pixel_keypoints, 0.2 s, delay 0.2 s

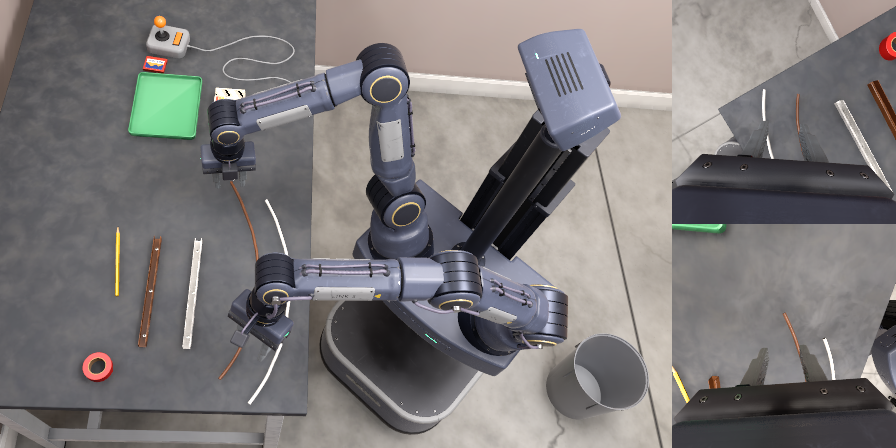R -238 -96 1449, -11 46 88, 98 -9 17, 44. L -163 236 1249, -27 64 71, -82 -55 18, 44. Camera 2144, 12 -46 -88

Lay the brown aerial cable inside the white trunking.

R397382519386433516410421520 L407640534381683524405708526
